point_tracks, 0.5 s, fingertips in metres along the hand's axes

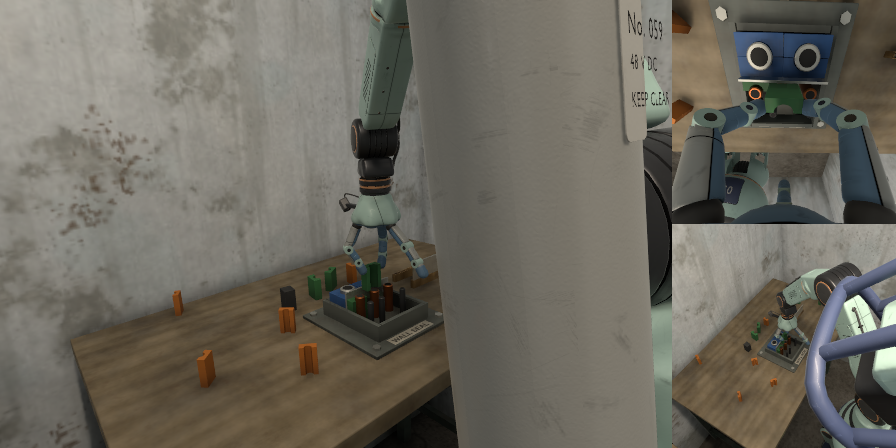R 83 84 809, 5 97 26, 98 -10 17, 97, tips 0 -30 146, 25 15 147, -96 56 128. Base. Camera 397, -6 -97 -24
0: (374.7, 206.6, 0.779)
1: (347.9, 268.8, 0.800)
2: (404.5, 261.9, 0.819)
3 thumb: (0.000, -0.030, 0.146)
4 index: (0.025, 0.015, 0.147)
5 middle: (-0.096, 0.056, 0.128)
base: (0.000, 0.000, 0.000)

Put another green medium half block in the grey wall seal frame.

0: (375.0, 221.0, 0.786)
1: (352.3, 281.9, 0.807)
2: (400.8, 275.5, 0.825)
3 thumb: (0.000, -0.023, 0.144)
4 index: (0.019, 0.006, 0.145)
5 middle: (-0.097, 0.056, 0.126)
